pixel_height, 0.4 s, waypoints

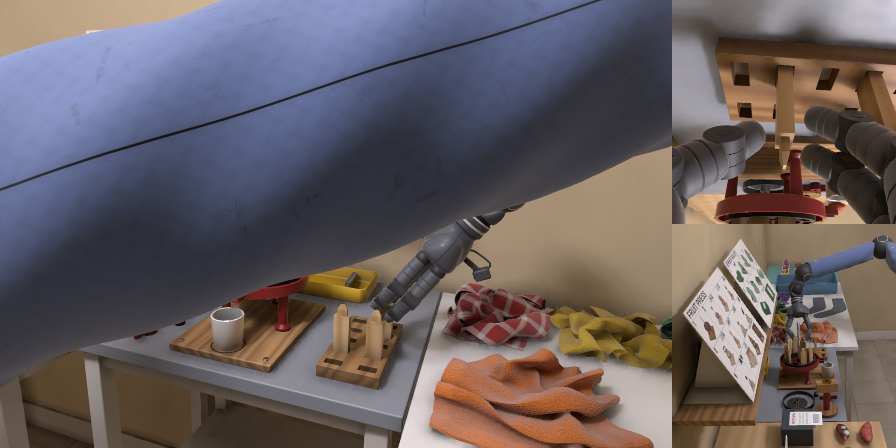R 104 309 712, -59 79 14, -29 -4 -96, 26, tips 0 -25 176, 15 24 178, -15 23 178. Base. Camera 395, 1 24 97, 100 -3 0

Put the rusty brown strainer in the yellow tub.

R384279124504494488501t500500500i500500500m500501500 B500500500
